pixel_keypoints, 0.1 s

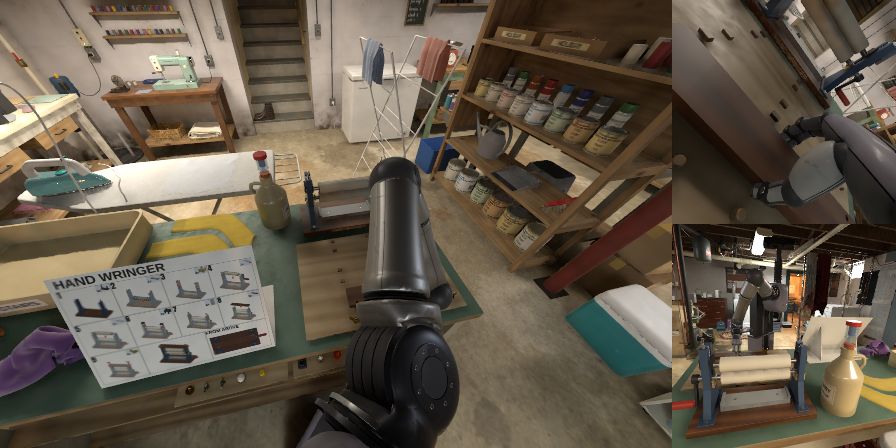R 198 203 714, -1 64 77, -19 -76 62, 53, tips 13 7 104, 20 72 105, 5 72 105, -8 34 50. Base. Head -56 46. Camera 681, 0 -70 -72

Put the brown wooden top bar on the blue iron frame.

R572557465566599475559573464t502524497i499487499m499488498r500500499 B500500500
